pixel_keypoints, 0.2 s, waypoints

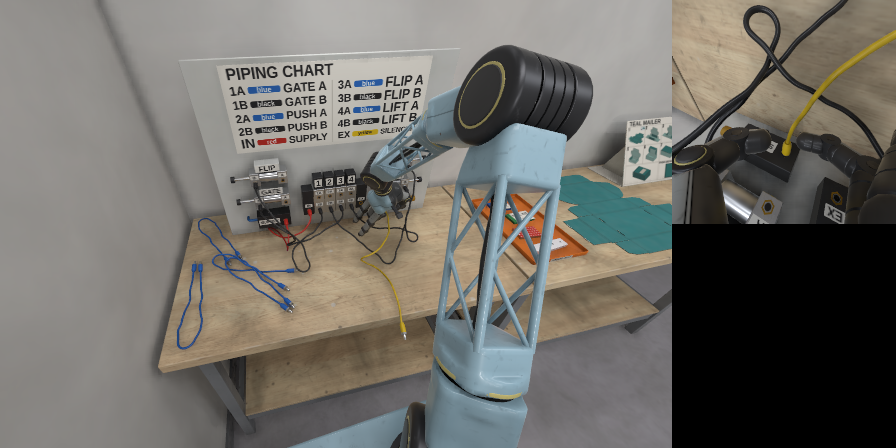R 199 -43 1059, 28 39 88, -88 46 8, 28, tips 0 -27 158, 30 128 153, 0 24 160, -30 125 157. Base. Head -16 40. Camera 749, 0 -77 -64

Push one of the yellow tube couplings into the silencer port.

R552448454563467458549479459t500493500i500497503m500508500r500501500 B500500500
